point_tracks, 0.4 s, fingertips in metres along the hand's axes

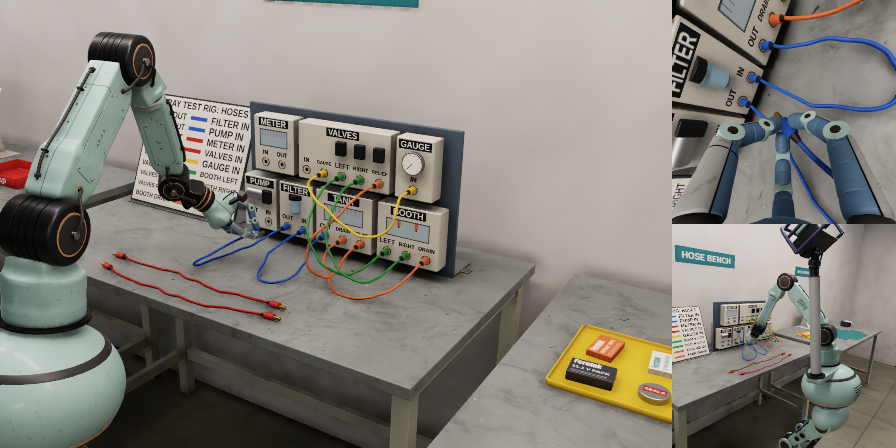R -210 17 1848, 67 47 57, -44 87 -20, 11, tips 0 -11 145, 14 6 146, -13 6 146. Base. Camera 748, 1 -94 -35
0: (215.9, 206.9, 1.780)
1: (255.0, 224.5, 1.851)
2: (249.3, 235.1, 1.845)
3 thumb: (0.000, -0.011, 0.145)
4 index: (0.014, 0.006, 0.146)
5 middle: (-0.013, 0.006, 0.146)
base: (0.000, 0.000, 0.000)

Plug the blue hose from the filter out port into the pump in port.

0: (216.1, 205.2, 1.847)
1: (248.4, 220.4, 1.936)
2: (246.0, 227.4, 1.931)
3 thumb: (0.000, -0.010, 0.144)
4 index: (0.004, 0.004, 0.142)
5 middle: (-0.003, 0.003, 0.141)
